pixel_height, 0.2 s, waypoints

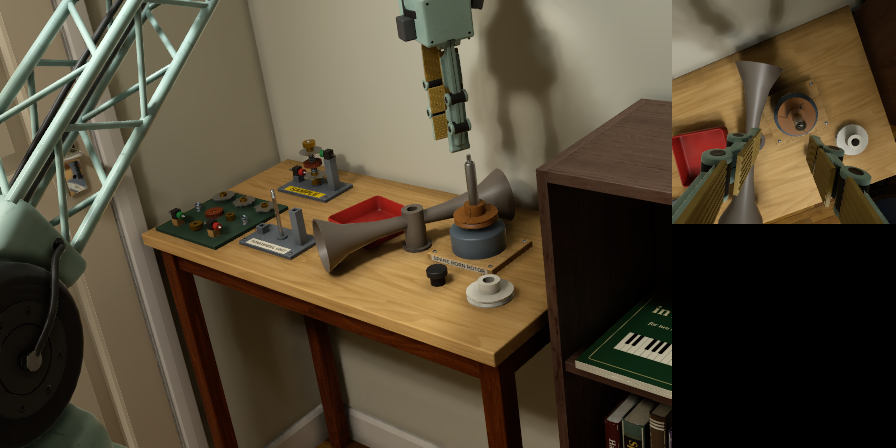R 97 566 1525, 0 100 1, 28 1 -96, 60. Camera 794, -7 42 91, 99 17 0

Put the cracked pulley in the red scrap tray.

R464143204499500500500
